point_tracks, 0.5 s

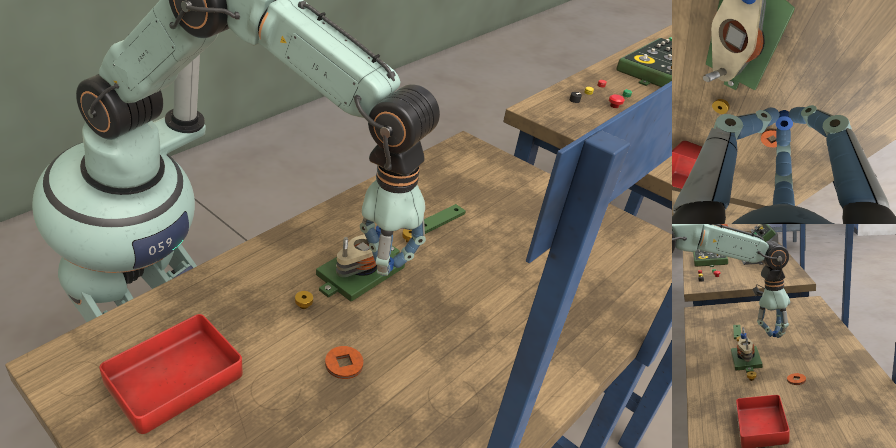R 81 57 1037, -4 78 62, 69 47 -55, 14, tips 0 -15 146, 13 8 147, -14 7 146. Base. Camera 791, 5 -79 -61
0: (393.9, 197.3, 0.963)
1: (378.6, 253.9, 1.047)
2: (394.9, 264.9, 1.028)
3: (0.000, -0.015, 0.146)
4: (0.013, 0.008, 0.147)
5: (-0.014, 0.007, 0.146)
base: (0.000, 0.000, 0.000)

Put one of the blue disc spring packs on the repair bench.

0: (391.5, 242.2, 1.009)
1: (380.6, 295.4, 1.088)
2: (389.7, 301.9, 1.077)
3: (0.000, -0.007, 0.143)
4: (0.003, 0.001, 0.141)
5: (-0.002, 0.003, 0.140)
